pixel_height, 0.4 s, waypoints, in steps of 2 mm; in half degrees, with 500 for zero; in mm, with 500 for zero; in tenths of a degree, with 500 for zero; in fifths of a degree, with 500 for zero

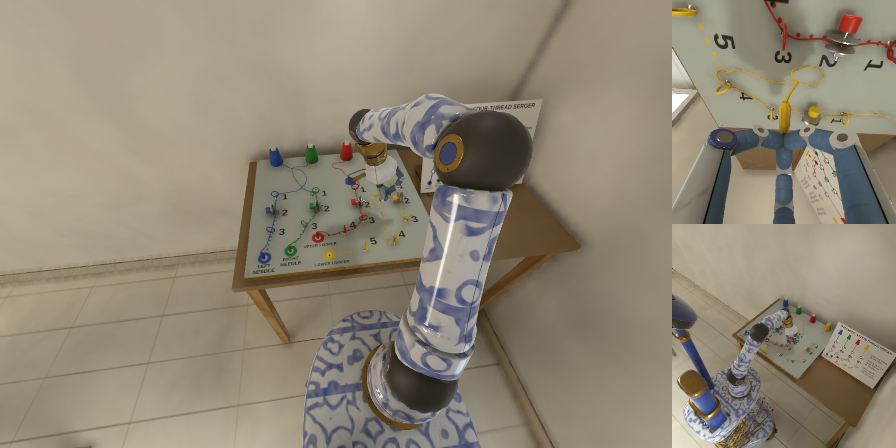R 164 525 543, 39 92 9, 26 -20 94, 0, tips 0 -8 133, 7 4 133, -6 4 132. Base. Head -6 51. Camera 1427, 0 78 62, 100 0 0

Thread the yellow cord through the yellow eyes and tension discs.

R394211437500504500500t500504497i497497498m503498498 B500500500 E501500
